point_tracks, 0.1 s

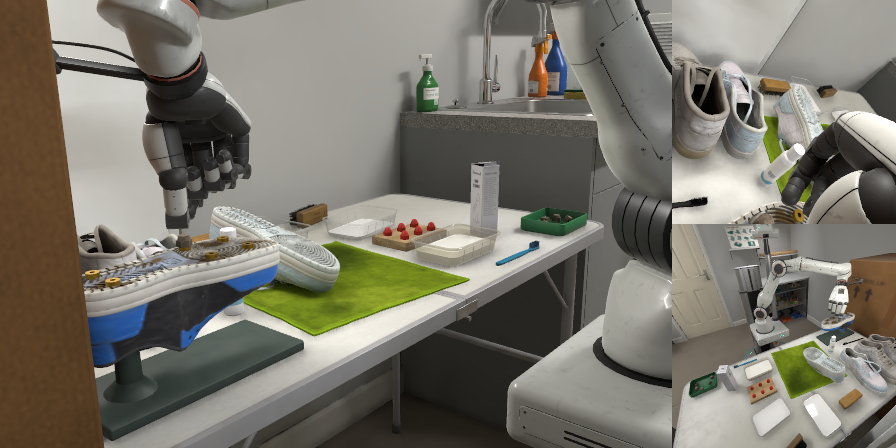R -179 1 799, 3 96 28, 0 -28 96, 8, tips 25 45 155, 25 88 156, 9 61 105, -14 57 94, -31 55 85. Base. Camera 1072, -3 -97 -24
0: (177.8, 125.1, 0.765)
1: (185.2, 227.2, 0.785)
2: (190.2, 220.6, 0.813)
3: (0.025, 0.045, 0.155)
4: (0.025, 0.088, 0.156)
5: (0.009, 0.061, 0.105)
6: (-0.014, 0.057, 0.094)
7: (-0.031, 0.055, 0.085)
base: (0.000, 0.000, 0.000)

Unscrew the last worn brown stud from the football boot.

0: (177.3, 141.6, 0.770)
1: (184.9, 242.7, 0.790)
2: (188.9, 235.6, 0.818)
5: (0.009, 0.062, 0.105)
7: (-0.030, 0.055, 0.084)
